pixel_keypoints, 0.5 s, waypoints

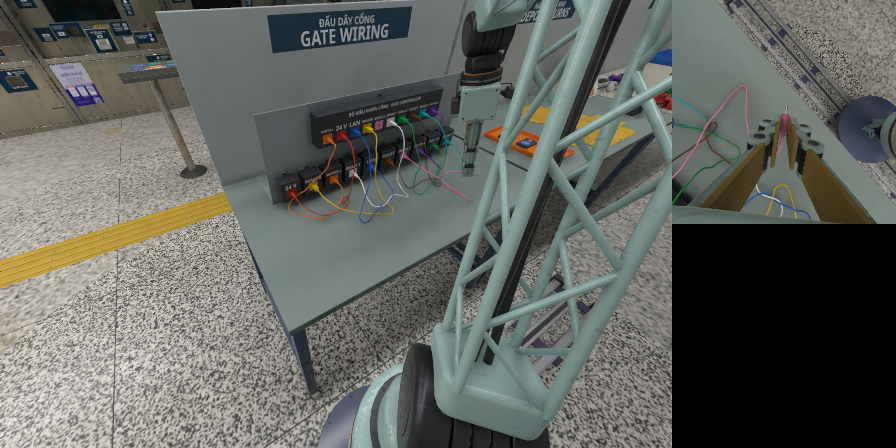R 400 -172 773, 20 75 63, -32 66 -68, 10. Base. Head -29 44. Camera 630, 0 -71 -70

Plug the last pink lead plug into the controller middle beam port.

R625334479617389491621394499 B500500500
